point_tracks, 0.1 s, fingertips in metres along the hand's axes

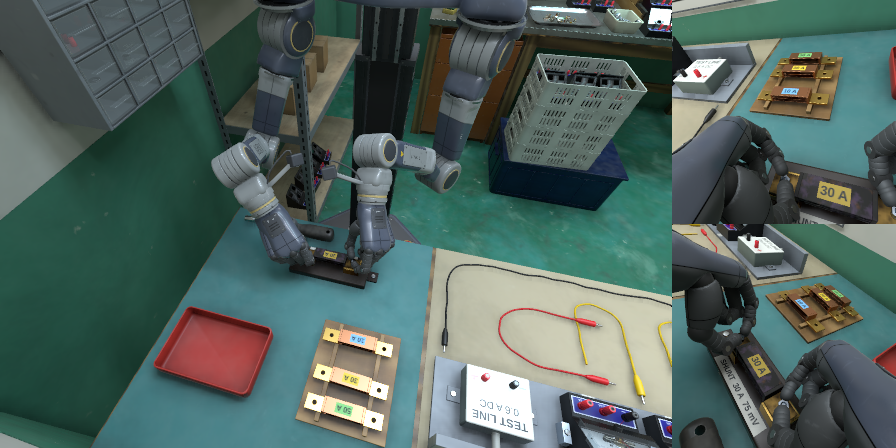R -59 65 723, 35 49 80, 37 71 -60, 0, tips 18 35 106, 19 55 108, 6 43 66, -10 40 59, -21 40 54. L 35 84 705, -35 70 62, -37 -71 60, 0, tips 17 -36 106, 19 -56 108, 6 -43 66, -9 -40 59, -21 -40 53. Base. Camera 633, 0 -64 -77
0: (280.9, 226.2, 0.627)
1: (306.2, 249.4, 0.729)
2: (309.2, 256.4, 0.717)
3 thumb: (0.018, 0.035, 0.106)
4 index: (0.019, 0.055, 0.108)
5 middle: (0.006, 0.043, 0.066)
6 ring: (-0.010, 0.040, 0.059)
7 little: (-0.021, 0.040, 0.054)
10: (375.3, 222.6, 0.630)
11: (349.5, 259.0, 0.711)
12: (353.3, 266.4, 0.699)
13 thumb: (0.017, -0.036, 0.106)
14 index: (0.019, -0.056, 0.108)
15 middle: (0.006, -0.043, 0.066)
16 ring: (-0.009, -0.040, 0.059)
17 little: (-0.021, -0.040, 0.053)
base: (0.000, 0.000, 0.000)

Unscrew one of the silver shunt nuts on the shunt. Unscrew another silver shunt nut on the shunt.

0: (281.1, 226.8, 0.627)
1: (306.3, 249.4, 0.729)
2: (309.5, 256.4, 0.718)
3 thumb: (0.018, 0.042, 0.103)
4 index: (0.020, 0.049, 0.104)
5 middle: (0.006, 0.043, 0.064)
6 ring: (-0.010, 0.041, 0.057)
7 little: (-0.021, 0.041, 0.052)
10: (375.0, 222.3, 0.632)
11: (349.5, 259.1, 0.712)
12: (353.5, 266.4, 0.700)
13 thumb: (0.018, -0.042, 0.103)
14 index: (0.020, -0.049, 0.104)
15 middle: (0.006, -0.043, 0.064)
16 ring: (-0.010, -0.041, 0.057)
17 little: (-0.021, -0.040, 0.052)
